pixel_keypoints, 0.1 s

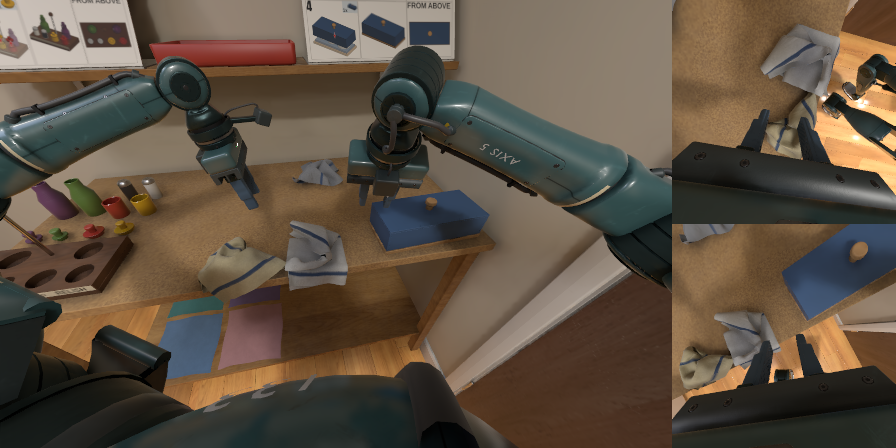R 73 -46 420, -1 44 90, 100 9 -4, 34. L -174 -59 466, 20 67 71, 21 68 -70, 41. Base. Head 19 41. Camera 475, 0 -75 -66

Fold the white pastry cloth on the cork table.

R545400525519465516547472511 L370380509406472505409446505 B500500500
